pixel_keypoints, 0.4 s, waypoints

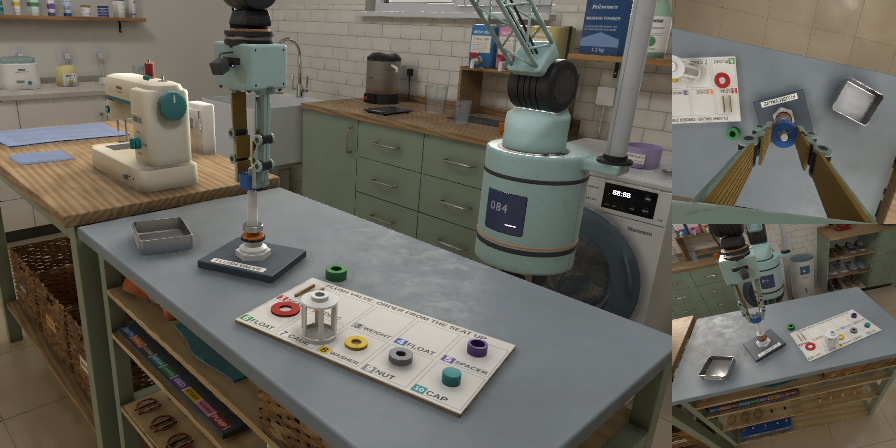R -164 -101 1124, -3 94 33, -70 -26 66, 43. Camera 477, 3 -94 -33

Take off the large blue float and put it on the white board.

R416276474426376476409368474
